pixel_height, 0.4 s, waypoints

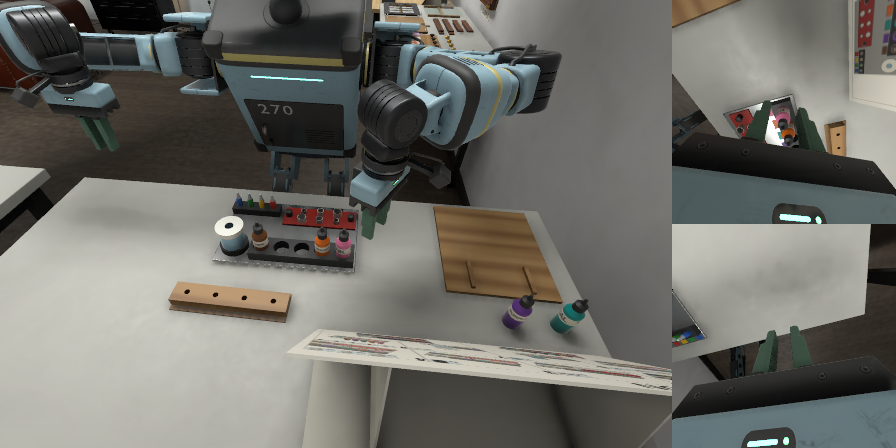R -483 373 602, 0 100 -1, -99 0 15, 19. L 76 407 402, -1 100 0, -58 0 -82, 35. Base. Camera 543, 1 71 70, 100 -2 0

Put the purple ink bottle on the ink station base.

R105142170 L466251141499500499500
